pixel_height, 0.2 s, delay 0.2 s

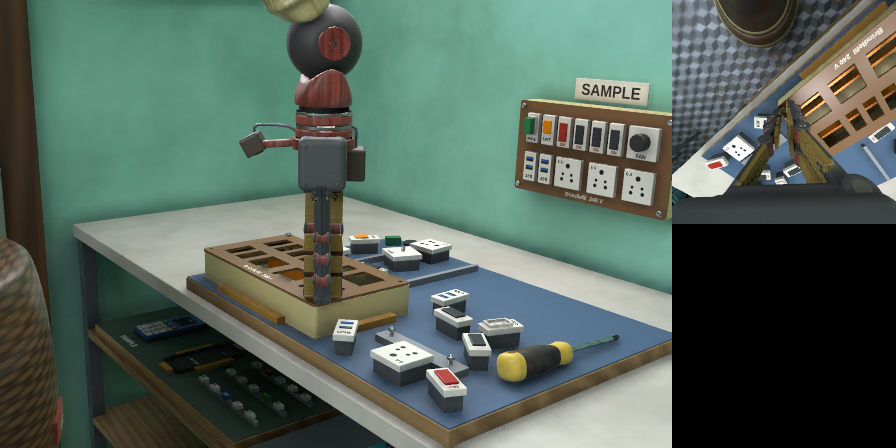R -10 296 863, 1 100 0, 3 0 100, 8. Camera 380, 1 25 97, 100 -2 0

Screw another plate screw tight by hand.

R319286083501614500498
